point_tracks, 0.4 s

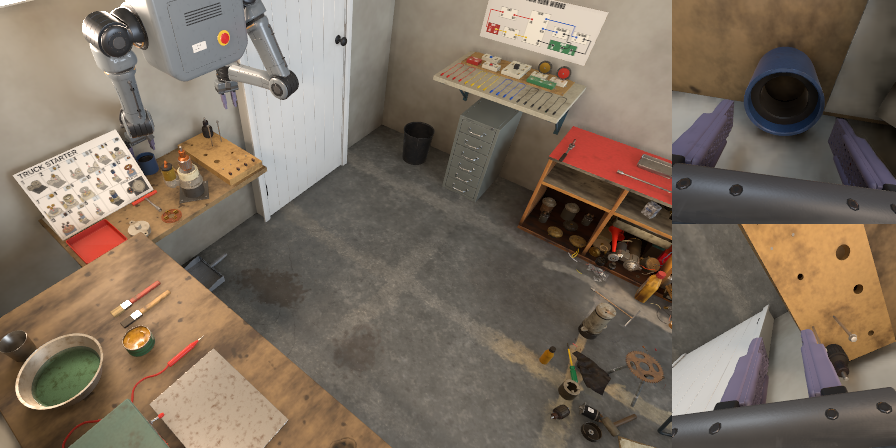R -497 -560 1920, -2 70 71, -86 35 -37, 35. L -913 -343 1932, -14 61 78, -65 54 -54, 94. Base. Camera 1266, 1 -70 -72
0: (224.4, 79.0, 1.834)
1: (234.4, 102.0, 1.930)
2: (223.3, 104.9, 1.910)
10: (135.4, 130.2, 1.839)
11: (130.3, 155.7, 1.901)
12: (152.2, 145.1, 1.963)
base: (0.000, 0.000, 0.000)

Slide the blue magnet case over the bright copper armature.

0: (224.7, 78.8, 1.837)
1: (234.9, 101.7, 1.933)
2: (223.7, 104.5, 1.914)
10: (136.0, 131.7, 1.844)
11: (130.9, 157.0, 1.907)
12: (152.7, 146.3, 1.968)
